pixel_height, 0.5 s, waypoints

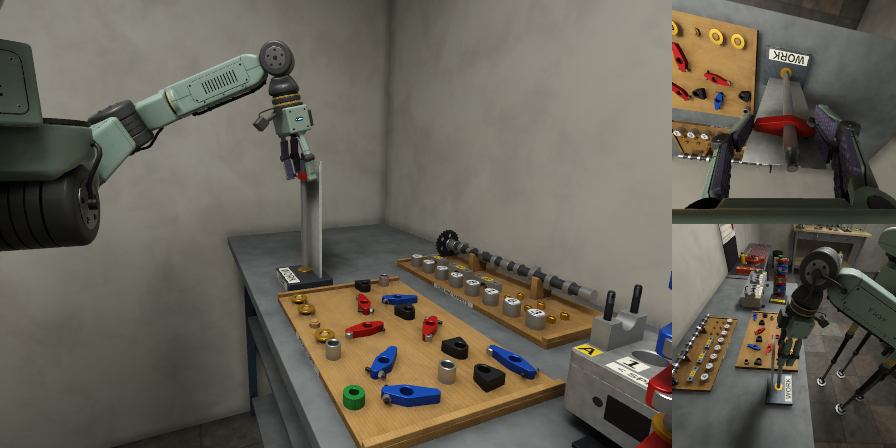R -78 55 838, 19 98 12, -53 0 85, 76. Base. Camera 327, 0 21 98, 100 0 0

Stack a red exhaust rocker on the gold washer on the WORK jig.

R302241107516500472496 B500500500
